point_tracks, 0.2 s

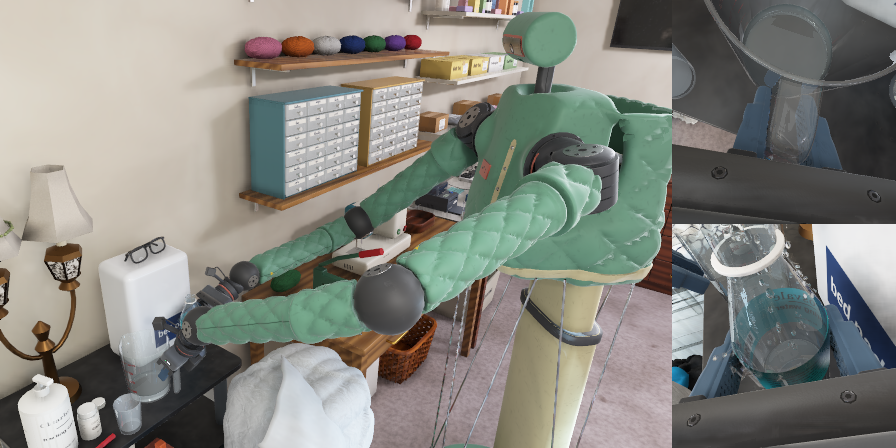R -404 280 1395, -64 61 -47, -73 -29 62, 61. L -415 365 1246, -55 65 53, 42 -33 85, 22. Camera 913, 4 -92 -38
0: (221.3, 294.9, 1.451)
1: (197.0, 330.2, 1.370)
2: (181.0, 318.2, 1.420)
10: (186.0, 345.2, 1.183)
11: (172.8, 365.7, 1.263)
12: (161.0, 375.5, 1.228)

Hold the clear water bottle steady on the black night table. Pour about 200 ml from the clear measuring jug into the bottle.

0: (221.1, 295.1, 1.452)
1: (199.2, 332.4, 1.363)
2: (178.7, 316.8, 1.428)
10: (186.0, 345.4, 1.183)
11: (176.7, 362.7, 1.276)
12: (156.9, 379.2, 1.217)
